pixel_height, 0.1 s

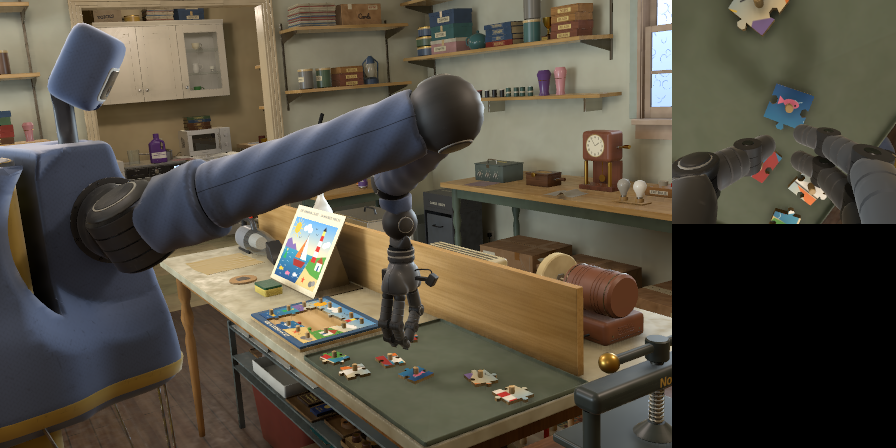R 111 564 1471, -2 100 0, -60 -1 -80, 17, tips 0 -21 177, 15 19 178, -15 18 178. Base. Camera 656, -2 20 98, 100 8 0

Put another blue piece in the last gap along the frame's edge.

R411347069500499499500t500500500i500500500m500500500 B500500500
